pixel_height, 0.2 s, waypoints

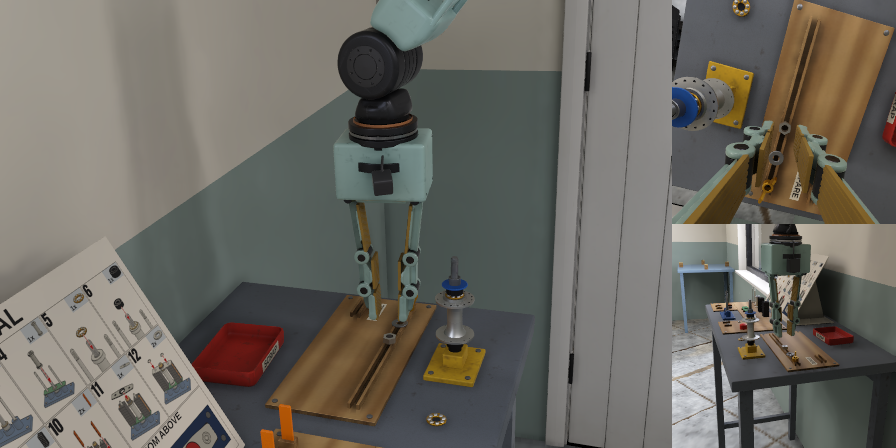R 44 532 1023, 0 100 0, -97 0 22, 28. Camera 612, -2 37 93, 100 6 0

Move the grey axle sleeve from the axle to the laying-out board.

R394264137500517500500
